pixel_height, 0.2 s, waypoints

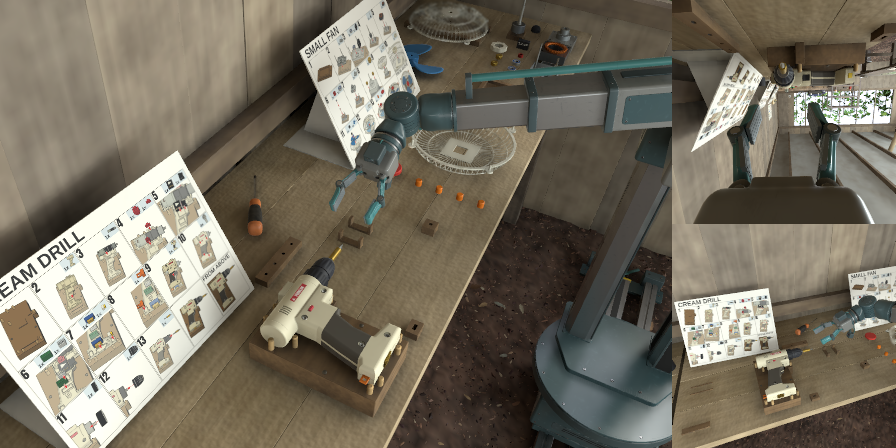R 68 781 901, -43 42 -80, 88 0 -47, 60. Base. Camera 920, 3 67 74, 100 -5 0

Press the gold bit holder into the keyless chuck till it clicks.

R358188172500500500500 B500500500
